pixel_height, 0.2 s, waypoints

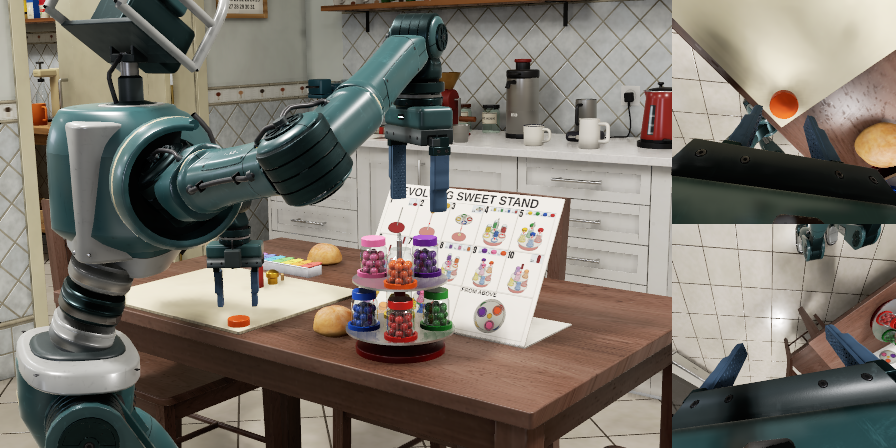R 104 204 1289, -1 100 0, -37 0 93, 110. L -212 514 1933, 1 100 0, 100 -1 -4, 59. Base. Camera 575, 0 18 98, 100 2 0

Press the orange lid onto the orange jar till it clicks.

R416195370 L237307044500500500500 B500500500
